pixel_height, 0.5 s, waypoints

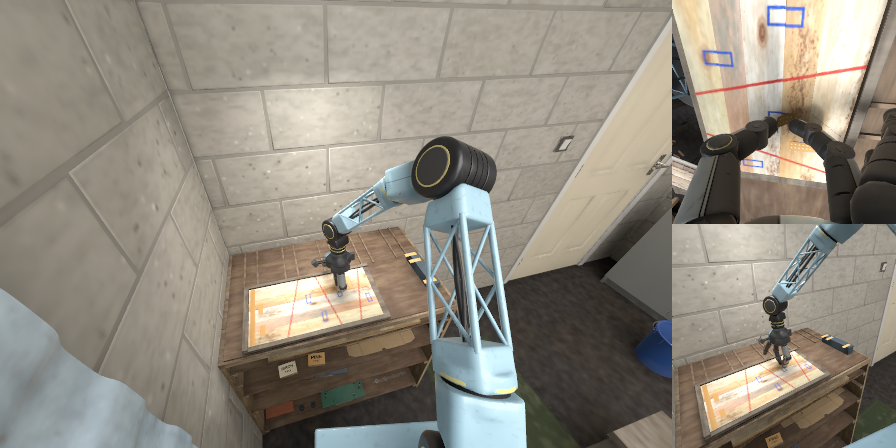R 11 821 655, 2 99 -11, -25 11 96, 14, tips 0 -20 176, 30 124 157, 0 16 179, -30 124 157. Base. Camera 885, 0 61 79, 100 0 0

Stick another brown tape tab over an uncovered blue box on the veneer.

R338286053500500500501t500499500i500499501m500500500r500499501 B500500500
